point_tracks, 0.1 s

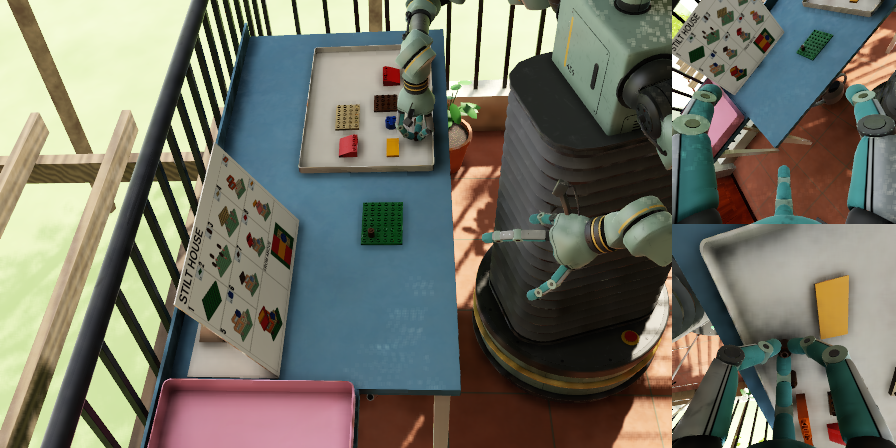R 207 -233 1903, 9 65 75, -68 -51 52, 10, tips 0 -12 146, 12 7 146, -11 6 146. L 327 46 1315, -61 18 77, 49 -68 55, 142, tips 0 82 147, 71 -41 147, -71 -41 147. Base. Camera 1332, -9 -65 -76
0: (415.2, 95.8, 1.813)
1: (419.9, 134.9, 1.896)
2: (411.4, 129.7, 1.911)
3: (0.000, -0.012, 0.146)
4: (0.012, 0.007, 0.146)
5: (-0.011, 0.006, 0.146)
10: (578.2, 238.0, 1.223)
11: (535.1, 218.4, 1.360)
12: (502.9, 282.2, 1.270)
13: (0.000, 0.082, 0.147)
14: (0.071, -0.041, 0.147)
15: (-0.071, -0.041, 0.147)
base: (0.000, 0.000, 0.000)

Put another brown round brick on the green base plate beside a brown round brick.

0: (414.6, 88.5, 1.788)
1: (418.0, 127.6, 1.874)
2: (412.2, 124.1, 1.884)
3: (0.000, 0.001, 0.138)
4: (-0.007, -0.004, 0.133)
5: (0.008, -0.004, 0.134)
